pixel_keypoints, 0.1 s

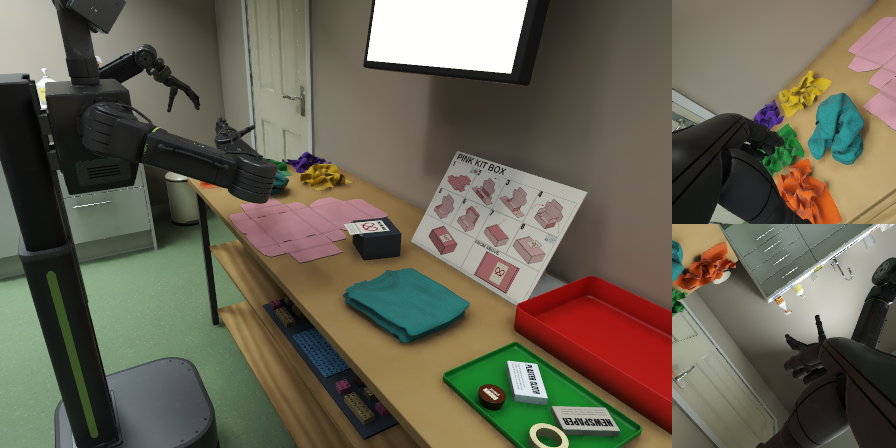R -302 -299 1470, 42 -53 74, -89 -8 45, 81, tips 13 -10 103, 18 89 104, 3 90 105, -11 90 102, -24 88 86. L -541 -410 1674, 0 92 39, -87 20 -45, 81, tips 13 10 103, 18 -89 104, 3 -90 105, -11 -90 102, -24 -88 86. Base. Camera 1379, 0 -92 -40

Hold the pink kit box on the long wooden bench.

R389396484423436484415401490t500500500i500500500m500500500r500500500l500500500 L343274500 B500500500
